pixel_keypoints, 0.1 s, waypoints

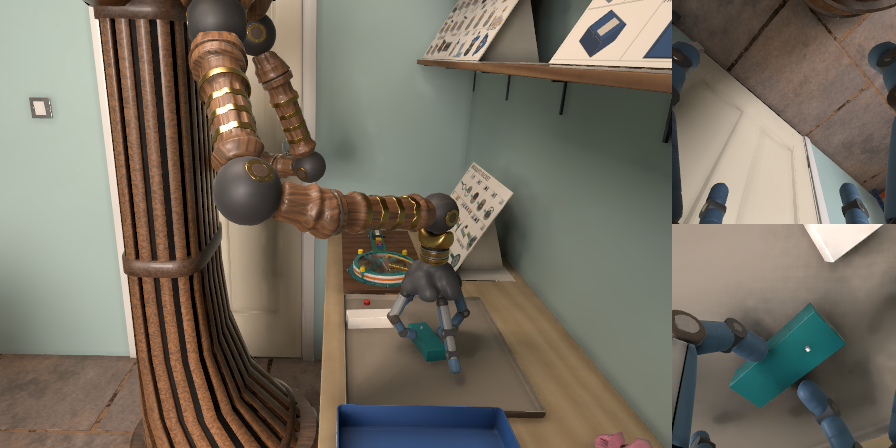R 199 246 1127, -3 95 31, 97 -4 22, 47, tips 0 -33 163, 144 0 159, 0 33 163, -140 0 163. L -454 -23 1989, -2 95 31, -1 31 -95, 195, tips 0 110 179, 110 0 179, 0 -110 179, -110 0 179. Base. Camera 611, 2 -95 -31

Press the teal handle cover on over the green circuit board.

R594593500576669501602665500t500503500i502500499m500496500r494500494 L381445500376503500389478500 B500500500
